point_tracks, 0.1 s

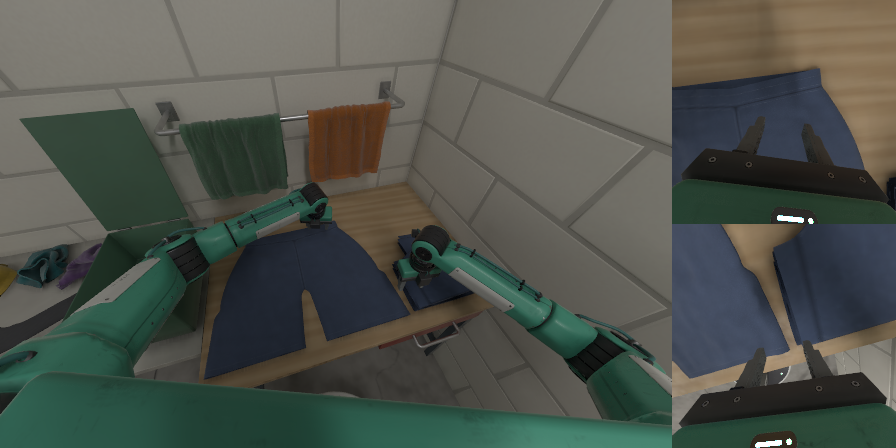R 232 190 706, 1 68 73, 99 -11 10, 55. L -70 8 874, -1 42 91, 100 2 0, 55. Base. Camera 1554, 0 -68 -73
0: (419.9, 262.6, 0.618)
1: (398.1, 285.7, 0.702)
2: (421.0, 282.3, 0.709)
10: (314.6, 210.7, 0.765)
11: (326.6, 225.4, 0.874)
12: (307.3, 225.0, 0.874)
base: (0.000, 0.000, 0.000)

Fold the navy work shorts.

0: (417.1, 270.5, 0.618)
1: (395.8, 293.2, 0.701)
2: (418.3, 288.7, 0.711)
10: (320.9, 210.7, 0.794)
11: (331.9, 222.7, 0.906)
12: (313.3, 222.5, 0.906)
